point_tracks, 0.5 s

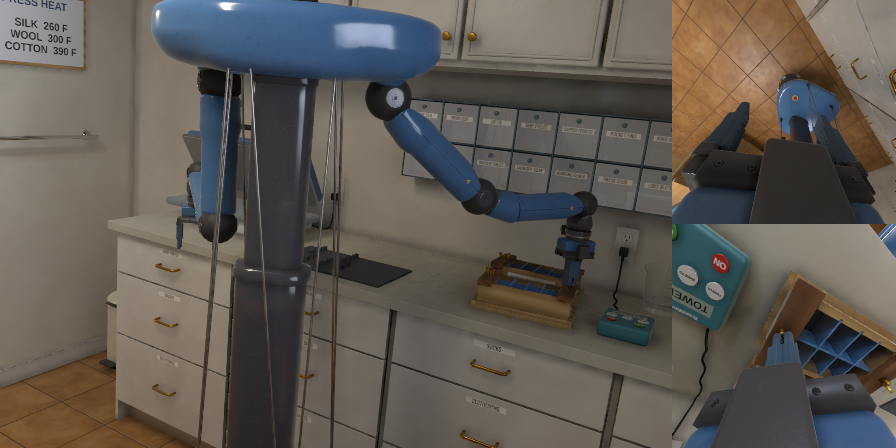R 668 163 1769, -9 97 21, -97 -4 -23, 3. L -430 65 1915, -8 97 21, 99 6 13, 94. Base. Camera 591, 9 -97 -21
0: (575.8, 239.4, 1.744)
1: (572.3, 280.2, 1.771)
2: (565.2, 280.0, 1.766)
10: (197.5, 205.8, 1.890)
11: (214.7, 244.9, 1.922)
12: (177.2, 242.8, 1.908)
base: (0.000, 0.000, 0.000)

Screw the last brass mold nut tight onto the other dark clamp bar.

0: (575.9, 239.5, 1.744)
1: (572.0, 281.2, 1.761)
2: (565.6, 279.2, 1.776)
10: (197.6, 205.8, 1.890)
11: (214.8, 244.9, 1.922)
12: (177.3, 242.8, 1.908)
